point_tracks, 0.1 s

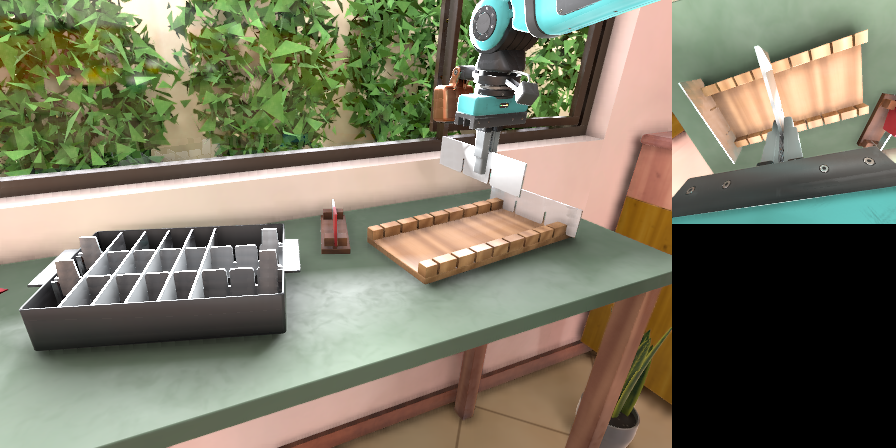R 257 -101 709, 0 91 42, -92 17 -37, 2. Camera 1103, 0 -91 -41
0: (493.6, 93.7, 0.658)
1: (487.0, 164.3, 0.713)
2: (476.9, 165.8, 0.705)

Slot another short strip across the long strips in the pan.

0: (456.9, 96.0, 0.629)
1: (451.4, 169.5, 0.684)
2: (441.1, 170.6, 0.677)
